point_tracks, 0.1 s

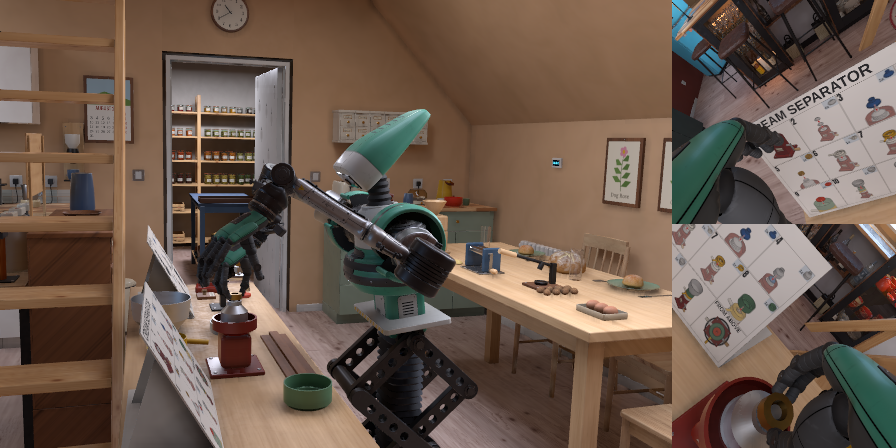R -266 180 1677, -2 99 11, -81 5 -59, 29, tips 10 23 124, 24 67 125, 6 67 124, -10 43 56, -22 41 51. L -207 106 1279, -2 99 12, 89 -4 45, 96, tips 15 12 123, 21 -106 124, 4 -106 125, -13 -107 122, -28 -104 102. Base. Camera 598, 2 -99 -12
0: (233.3, 246.3, 1.664)
1: (241.5, 290.8, 1.692)
2: (224.7, 292.9, 1.663)
3: (0.010, 0.023, 0.124)
4: (0.024, 0.067, 0.125)
5: (0.006, 0.067, 0.124)
6: (-0.010, 0.043, 0.056)
7: (-0.022, 0.041, 0.051)
10: (230.9, 216.1, 1.265)
11: (258.3, 273.9, 1.306)
12: (202.1, 278.3, 1.253)
13: (0.015, 0.012, 0.123)
14: (0.021, -0.106, 0.124)
15: (0.004, -0.106, 0.125)
16: (-0.013, -0.107, 0.122)
17: (-0.028, -0.104, 0.102)
base: (0.000, 0.000, 0.000)

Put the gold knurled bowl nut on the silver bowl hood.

0: (233.2, 246.0, 1.659)
1: (239.6, 291.6, 1.675)
2: (226.6, 291.7, 1.670)
3: (0.018, 0.044, 0.119)
4: (0.022, 0.058, 0.122)
5: (0.006, 0.061, 0.122)
7: (-0.021, 0.041, 0.052)
10: (230.9, 216.5, 1.263)
11: (258.4, 274.3, 1.304)
12: (202.1, 278.7, 1.252)
